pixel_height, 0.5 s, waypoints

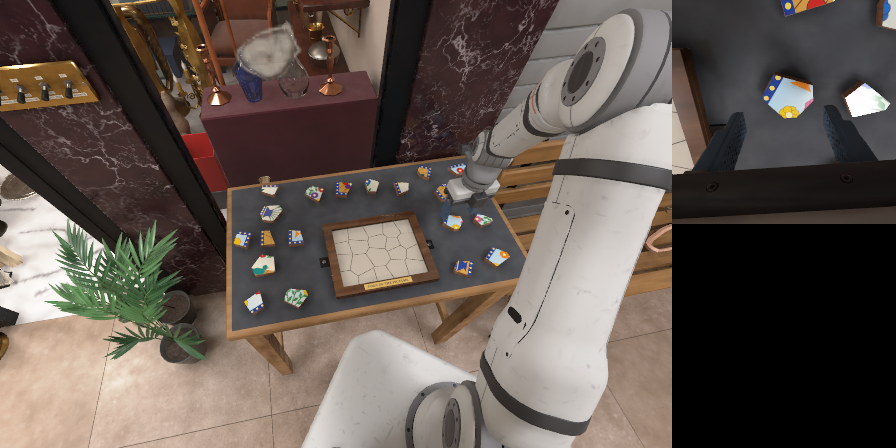R 325 670 480, 1 100 1, 97 -1 23, 68. Base. Head 26 57. Camera 739, 0 84 55, 100 0 0

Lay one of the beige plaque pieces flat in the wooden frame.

R453220022 B500500500 E499500
